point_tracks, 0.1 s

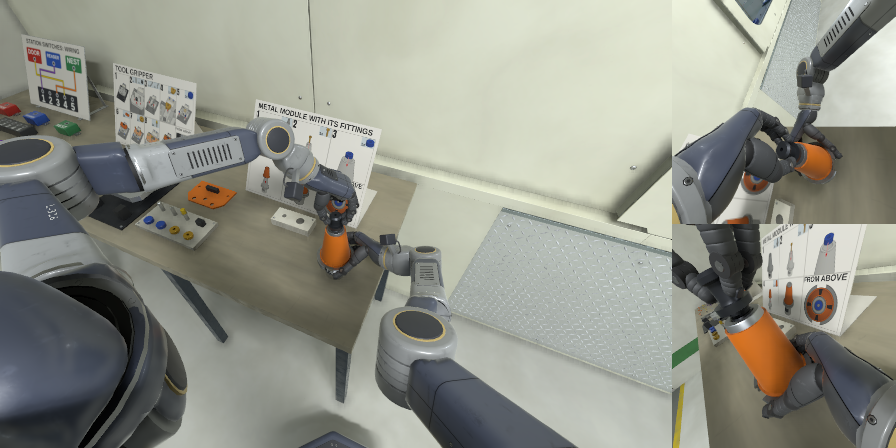R -2 87 772, -84 44 32, -13 -73 67, 87, tips 15 -6 124, 21 99 124, 4 93 125, -12 91 122, -28 93 108. L 0 -12 662, -1 67 74, -98 14 -13, 22, tips 15 -28 124, 24 -65 125, 6 -65 125, -10 -43 56, -22 -42 51. Base. Head 23 48. Camera 698, 0 -67 -74
0: (374.7, 237.0, 0.734)
1: (336.9, 273.9, 0.737)
2: (331.6, 240.7, 0.808)
3: (0.015, -0.006, 0.124)
4: (0.021, 0.099, 0.124)
5: (0.004, 0.093, 0.125)
6: (-0.012, 0.091, 0.122)
7: (-0.028, 0.093, 0.108)
10: (335.2, 175.0, 0.573)
11: (325.7, 218.8, 0.659)
12: (344.1, 216.2, 0.665)
13: (0.015, -0.028, 0.124)
14: (0.024, -0.065, 0.125)
15: (0.006, -0.065, 0.125)
16: (-0.010, -0.043, 0.056)
17: (-0.022, -0.042, 0.051)
base: (0.000, 0.000, 0.000)
head: (0.396, 0.838)

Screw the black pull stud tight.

0: (373.8, 237.9, 0.737)
1: (335.6, 272.1, 0.744)
2: (331.1, 243.3, 0.806)
3: (0.014, 0.036, 0.125)
4: (0.020, 0.064, 0.124)
5: (0.006, 0.085, 0.125)
6: (-0.013, 0.091, 0.122)
10: (335.1, 174.9, 0.574)
11: (326.5, 220.5, 0.657)
12: (343.1, 213.9, 0.670)
13: (0.016, -0.027, 0.123)
16: (-0.010, -0.042, 0.058)
17: (-0.022, -0.041, 0.052)
